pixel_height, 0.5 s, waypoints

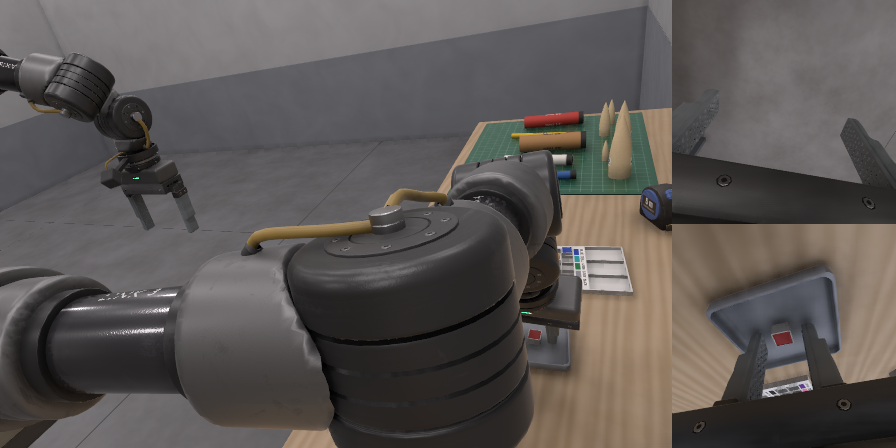R 171 453 478, 20 91 37, -88 0 47, 32. L -397 320 775, 0 100 0, -90 0 44, 110. Camera 474, -10 45 89, 98 22 0

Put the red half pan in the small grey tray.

R532301076 L168223154
